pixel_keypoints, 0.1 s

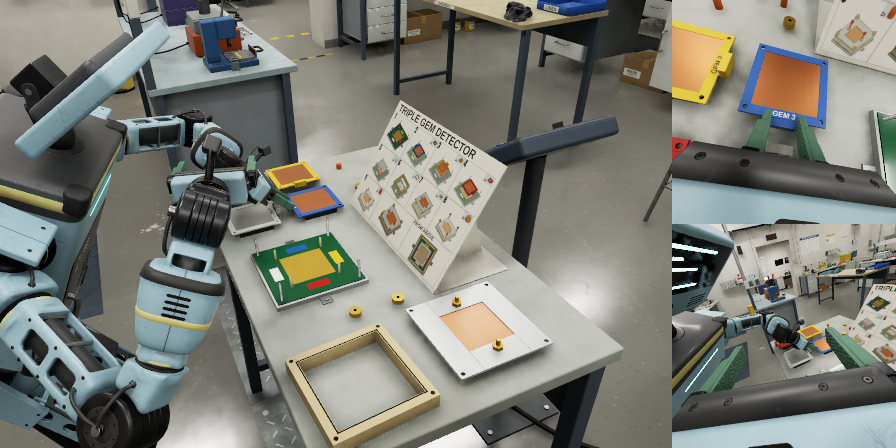R -207 -101 937, -9 -45 89, 99 -9 6, 110. L -130 -58 1421, 69 41 60, 39 48 -78, 33. Base. Camera 749, -5 -84 -54

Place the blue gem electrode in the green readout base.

L415434500451468509449463491
